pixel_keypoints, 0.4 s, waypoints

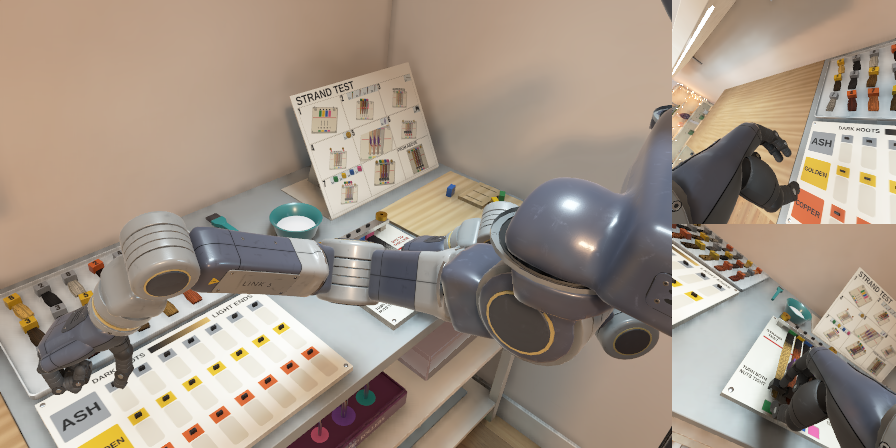R 143 119 989, -13 80 59, -65 -52 55, 11, tips 15 28 124, 15 65 125, 6 44 74, -10 40 66, -22 39 59. L -293 190 645, -3 83 56, 100 3 0, 36, tips 16 -21 124, 24 -72 126, 6 -72 125, -10 -40 66, -22 -39 60. Base. Camera 692, 3 -83 -56

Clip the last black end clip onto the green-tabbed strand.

R583511503580595500565580504t500500500i500500501m500500499r500500500l500501500 L238620501286729501238727501t500500500i500500500m500500500r500500499l501499500 B500500500
